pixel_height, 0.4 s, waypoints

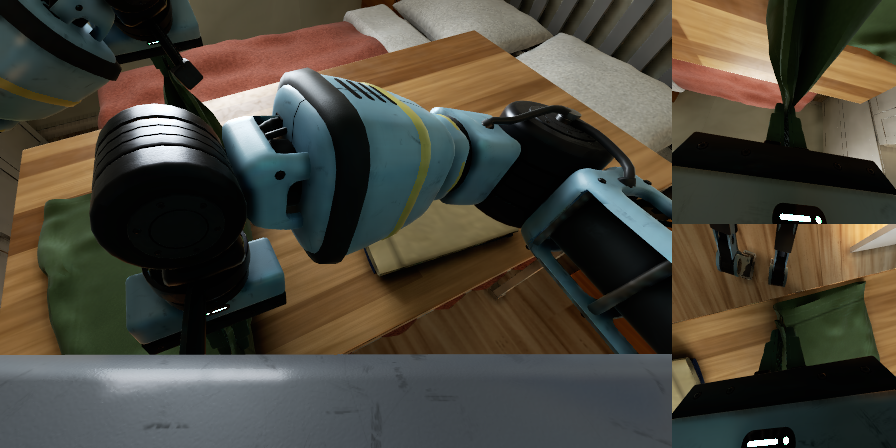R -111 330 60, -9 97 -22, -89 -18 -42, 8. L -263 253 450, -31 80 52, -88 -3 -48, 3. Base. Head 0 58. Camera 469, 0 85 53, 100 0 0

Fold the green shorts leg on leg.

R208347149497499499497 L138060231506506499499 B500500500 E500500
